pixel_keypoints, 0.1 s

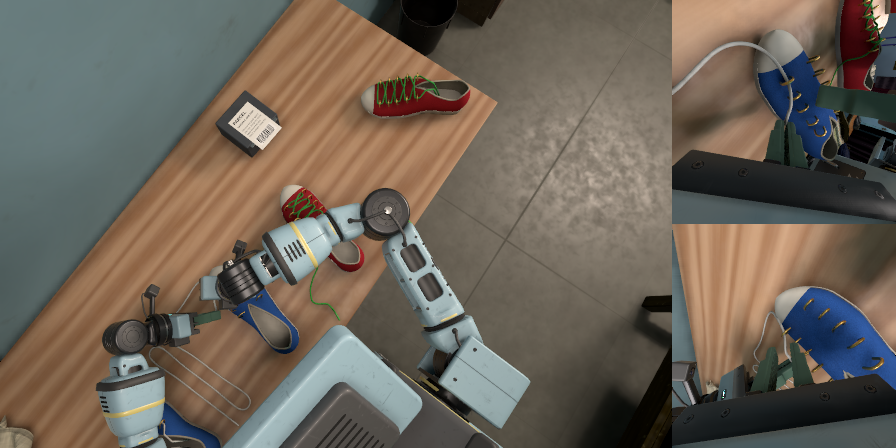R -274 159 1061, -44 23 87, 90 4 44, 19. L -290 218 1085, 67 -6 74, 73 -15 -67, 3. Base. Camera 1175, 1 -19 -98

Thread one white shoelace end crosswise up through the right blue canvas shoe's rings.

R395596497374611494390610494 L330659500381641494377642491 B500500500
